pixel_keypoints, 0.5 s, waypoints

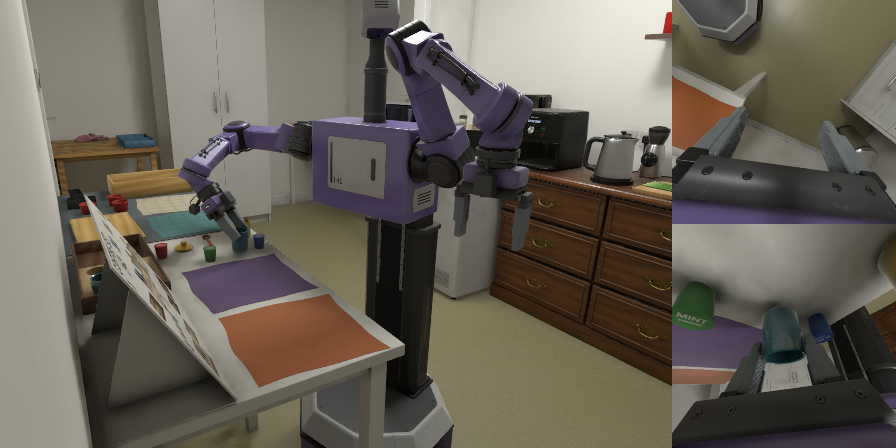R -276 24 1345, 58 81 11, 25 -30 92, 51. L 265 19 821, -1 95 31, 75 21 -63, 94. Base. Camera 503, 1 -95 -31

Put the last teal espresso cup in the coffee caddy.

R352441463365501448381493438 L658414500 B500500500
